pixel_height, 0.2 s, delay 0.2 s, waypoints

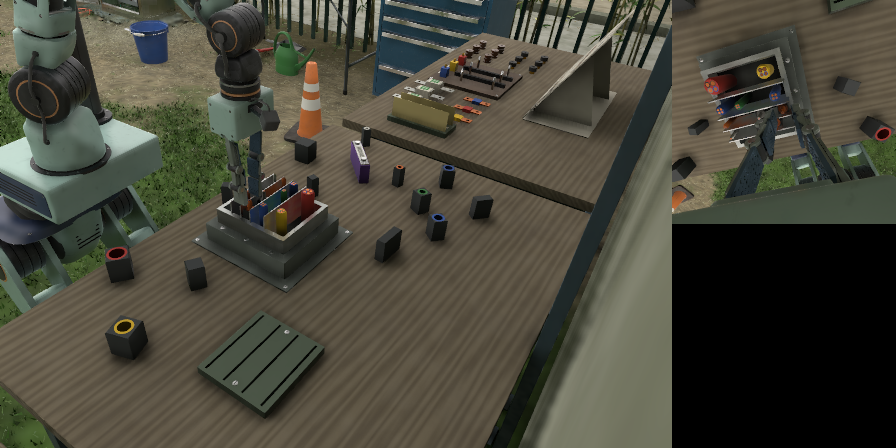R -135 520 788, 1 100 0, -57 0 -83, 26. Base. Camera 660, 3 60 80, 100 -5 0

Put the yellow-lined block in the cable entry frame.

R224196160500499500528 B500500500
